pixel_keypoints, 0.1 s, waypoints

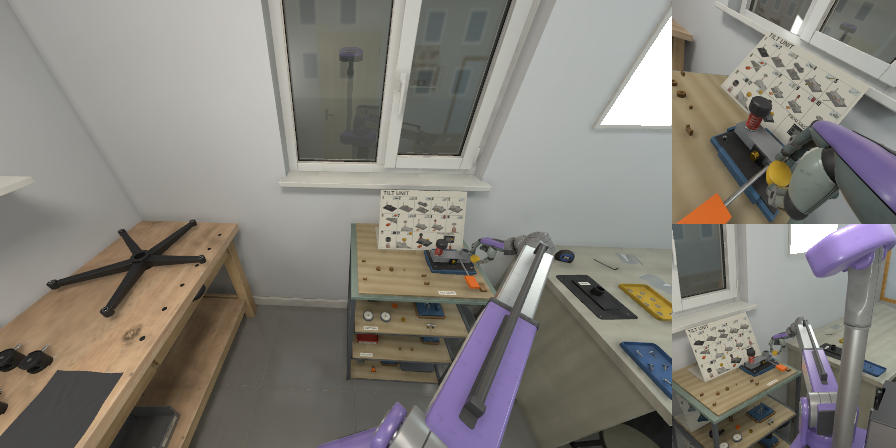R 597 142 954, -23 74 63, -29 -67 68, 28, tips 15 25 122, 24 68 123, 6 68 123, -8 29 70, -16 30 60. Base. Camera 798, 0 -81 -59

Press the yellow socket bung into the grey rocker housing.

R657506499641542504635533494t502514496i499493499m500492498r500499496l500501498 B500500500
